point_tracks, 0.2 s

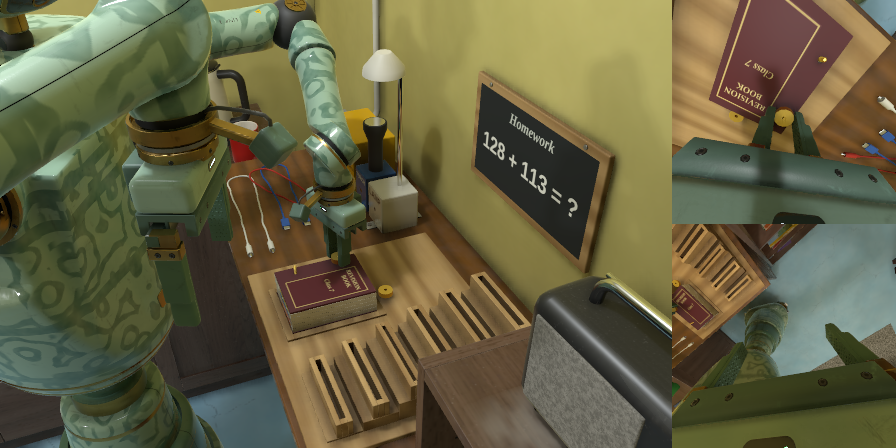R -119 39 559, 5 82 56, -9 57 -82, 110. L 4 54 1095, 5 83 56, -59 -43 68, 25. Base. Camera 738, -5 -82 -56
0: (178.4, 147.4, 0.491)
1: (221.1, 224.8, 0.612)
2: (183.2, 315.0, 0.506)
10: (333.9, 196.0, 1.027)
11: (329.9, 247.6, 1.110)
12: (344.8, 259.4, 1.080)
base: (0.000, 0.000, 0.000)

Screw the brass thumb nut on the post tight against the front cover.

0: (178.5, 147.1, 0.492)
1: (221.2, 224.6, 0.613)
2: (183.3, 314.6, 0.506)
10: (333.6, 196.0, 1.028)
11: (335.8, 247.2, 1.111)
12: (338.6, 259.6, 1.081)
